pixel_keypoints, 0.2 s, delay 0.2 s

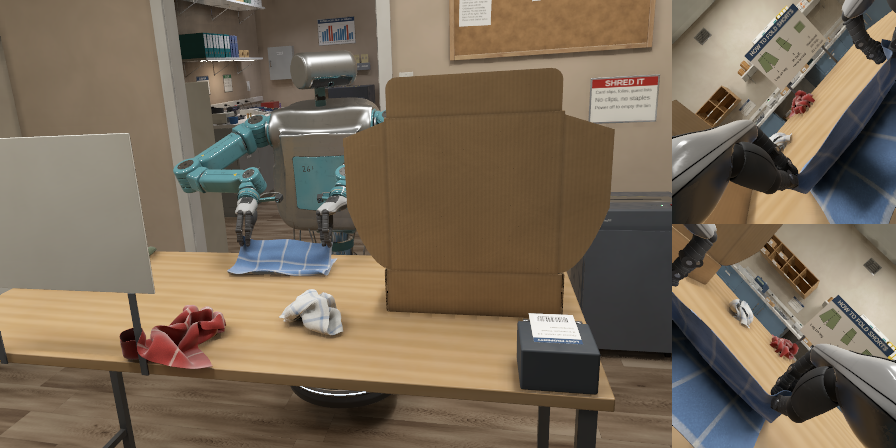R -255 50 1603, -2 99 -12, -11 -13 -99, 0, tips 14 40 124, 22 52 125, 4 52 124. L -28 50 1551, -2 99 -13, 38 13 91, 0, tips 14 -38 126, 21 -46 124, 4 -47 126. Base. Camera 536, -7 -96 -27

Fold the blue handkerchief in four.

R414469517413530511411528511t502508497i499493497m500499500 L491467522492530517489528517t502484494i499505498m500504498
